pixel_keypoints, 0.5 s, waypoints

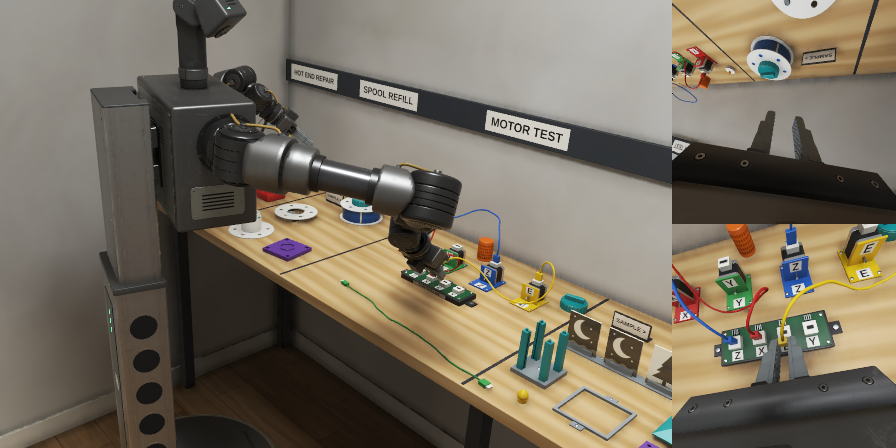R 257 123 1697, 47 54 70, 66 30 -69, 12. L -89 -261 2121, 73 56 39, -18 -38 91, 26. Base. Camera 1615, 3 -92 -38

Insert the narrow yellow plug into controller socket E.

R588533510602567507608572512 L442340500470372500472378500 B500500500
